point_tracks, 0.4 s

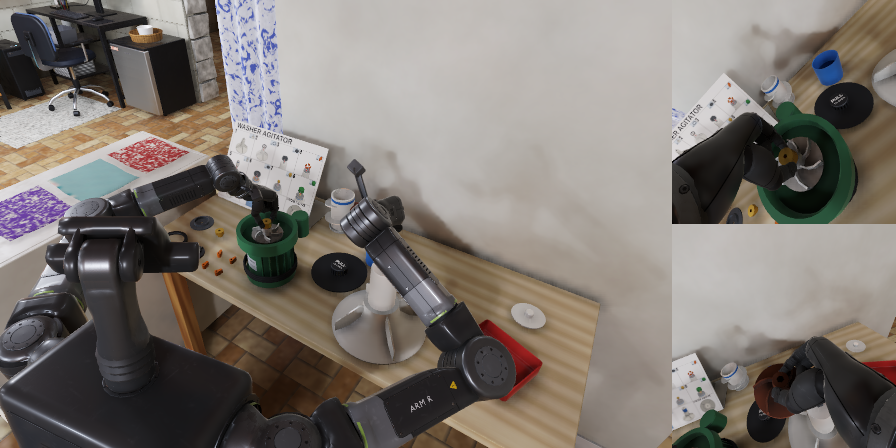R 80 -30 971, -33 6 94, 91 -23 33, 11, tips 15 29 124, 15 65 125, 7 45 63, -10 43 56, -22 42 51. L -198 -7 1207, -2 80 60, -68 43 -59, 9, tips 17 -30 124, 15 -63 125, 7 -44 65, -10 -41 57, -21 -40 52. Base. Camera 928, 2 -80 -61
0: (394.1, 204.8, 0.858)
1: (363.9, 211.3, 0.966)
2: (375.9, 208.3, 0.976)
3: (0.015, 0.029, 0.124)
4: (0.015, 0.065, 0.125)
5: (0.007, 0.045, 0.063)
6: (-0.010, 0.043, 0.056)
7: (-0.022, 0.042, 0.051)
10: (262.2, 184.5, 1.135)
11: (261.7, 222.6, 1.198)
12: (269.5, 218.3, 1.215)
13: (0.017, -0.030, 0.124)
14: (0.015, -0.063, 0.125)
15: (0.007, -0.044, 0.065)
16: (-0.010, -0.041, 0.057)
17: (-0.021, -0.040, 0.052)
base: (0.000, 0.000, 0.000)

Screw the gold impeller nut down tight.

0: (394.1, 204.6, 0.857)
1: (366.1, 210.6, 0.967)
2: (373.8, 208.7, 0.974)
3: (0.018, 0.051, 0.117)
4: (0.019, 0.041, 0.117)
6: (-0.010, 0.043, 0.057)
7: (-0.022, 0.042, 0.050)
10: (261.7, 184.5, 1.135)
11: (261.9, 220.4, 1.207)
12: (268.9, 220.1, 1.208)
13: (0.016, -0.052, 0.116)
14: (0.019, -0.040, 0.116)
15: (0.007, -0.045, 0.063)
16: (-0.010, -0.043, 0.056)
17: (-0.021, -0.041, 0.051)
